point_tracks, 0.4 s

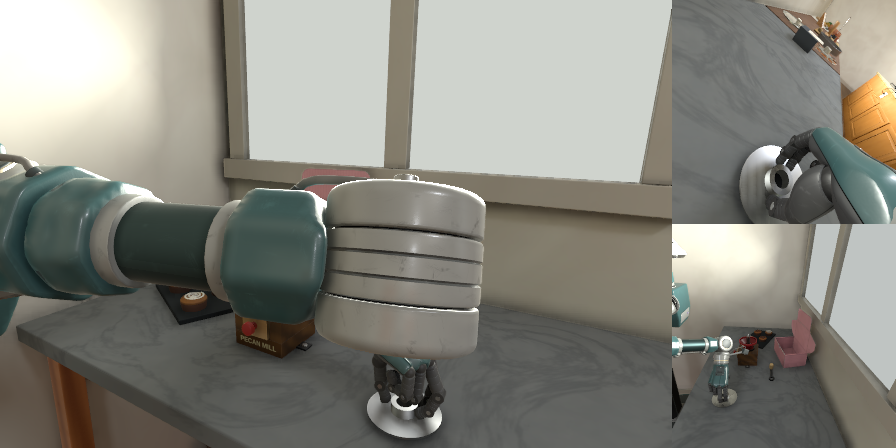R 97 252 571, -1 97 23, 88 11 -45, 37, tips 15 20 125, 24 72 125, 6 73 125, -10 40 66, -22 39 60. Base. Camera 398, 1 -97 -23
0: (407.1, 321.8, 0.544)
1: (384.0, 392.4, 0.584)
2: (422.5, 405.0, 0.558)
3: (0.015, 0.020, 0.125)
4: (0.024, 0.072, 0.125)
5: (0.006, 0.073, 0.125)
6: (-0.010, 0.040, 0.066)
7: (-0.022, 0.039, 0.060)
base: (0.000, 0.000, 0.000)

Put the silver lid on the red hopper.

0: (407.1, 321.6, 0.544)
1: (390.3, 394.3, 0.580)
2: (415.7, 402.6, 0.563)
3: (0.015, 0.027, 0.124)
4: (0.023, 0.069, 0.125)
5: (0.006, 0.070, 0.125)
7: (-0.021, 0.039, 0.060)
